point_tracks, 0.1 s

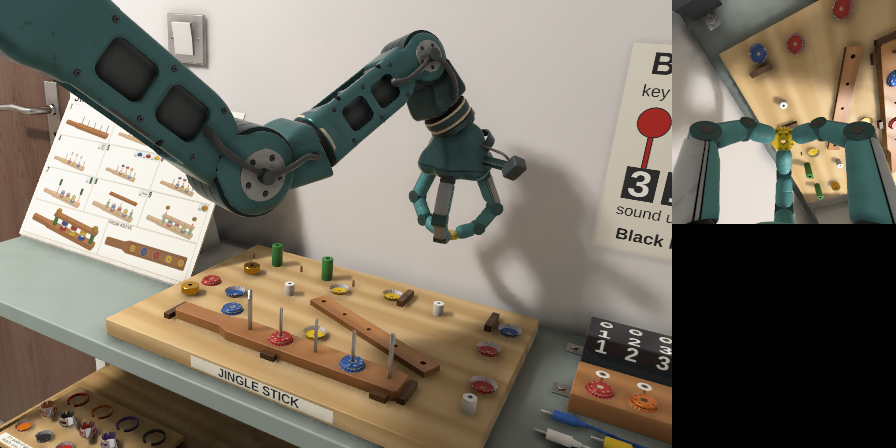R 151 21 798, -5 94 32, -99 -1 -14, 22, tips 0 -20 135, 16 9 135, -16 9 135. Base. Camera 414, 5 -94 -33
0: (455.7, 151.9, 0.759)
1: (459.9, 238.0, 0.801)
2: (430.6, 238.0, 0.795)
3: (0.000, -0.020, 0.135)
4: (0.016, 0.009, 0.135)
5: (-0.016, 0.009, 0.135)
base: (0.000, 0.000, 0.000)

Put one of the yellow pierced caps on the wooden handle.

0: (446.6, 155.6, 0.751)
1: (446.2, 242.4, 0.791)
2: (427.0, 242.3, 0.787)
3: (0.000, -0.016, 0.133)
4: (0.011, 0.004, 0.131)
5: (-0.011, 0.004, 0.131)
